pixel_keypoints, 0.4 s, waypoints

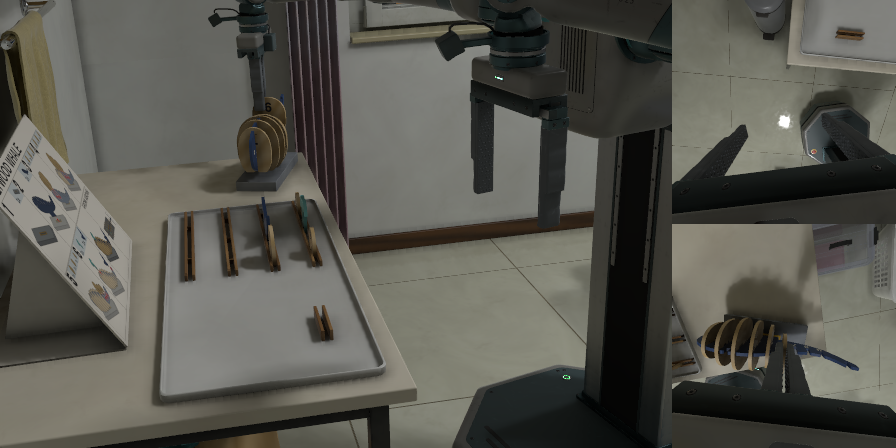R -172 -271 1972, 5 93 37, 17 -38 91, 5. L 217 -31 1058, 5 93 36, -39 -32 86, 128. Base. Camera 1353, -5 -93 -36

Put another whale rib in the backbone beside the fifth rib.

R421271508425350510426347506 L678317500 B500500500
